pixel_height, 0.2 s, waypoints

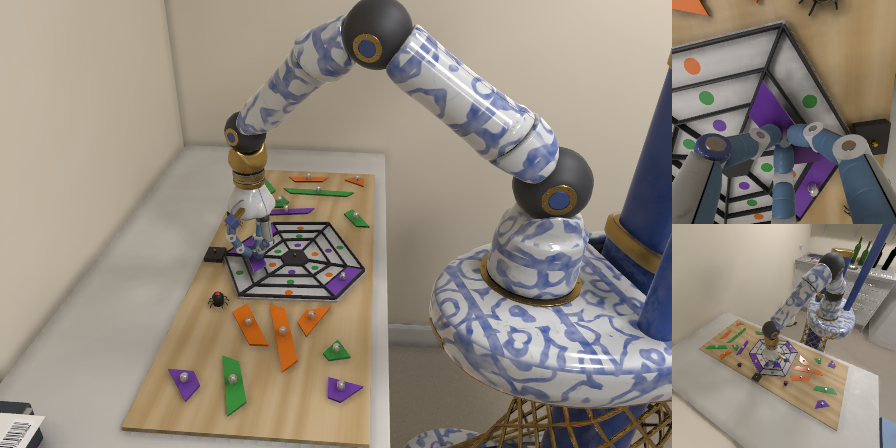R -153 614 920, 0 100 0, -72 0 69, 8, tips 0 -12 146, 10 6 146, -10 6 146. Base. Camera 675, 1 51 86, 100 -2 0

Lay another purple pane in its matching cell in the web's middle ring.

R254253051500500500492t500508496i490494494m510494494
